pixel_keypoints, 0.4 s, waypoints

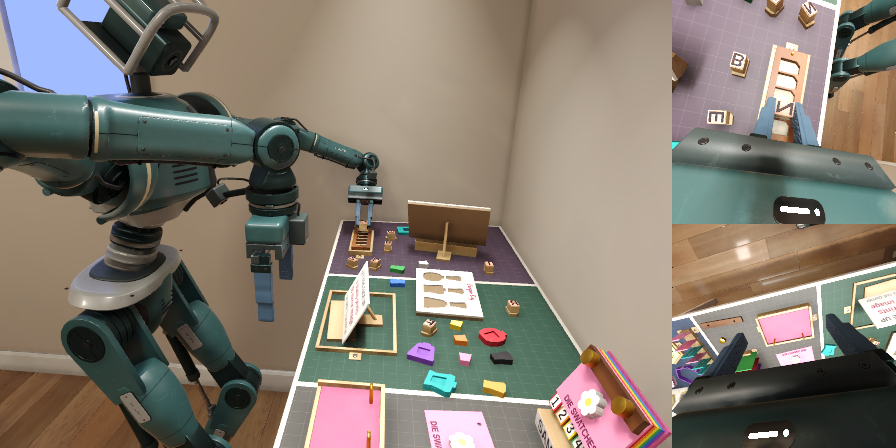R -84 94 651, 0 94 34, 11 -34 93, 110. L 88 -4 1461, -9 95 -30, -99 -6 9, 24. Base. Camera 1364, 0 -94 -34

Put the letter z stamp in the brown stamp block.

R437478500 L529449502520500502531501503 B500500500
